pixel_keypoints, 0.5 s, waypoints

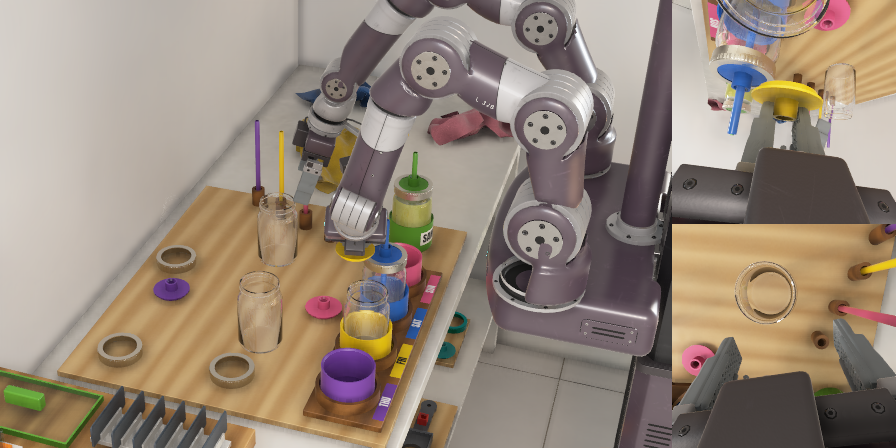R -58 -79 2059, -30 76 58, 6 -59 80, 92. L 33 22 1841, 1 21 98, -100 -5 3, 21. Base. Camera 1211, 2 -85 -53

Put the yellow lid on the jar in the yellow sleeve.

R461366498432467497448422498 L543541469522563469541562472 B500500500
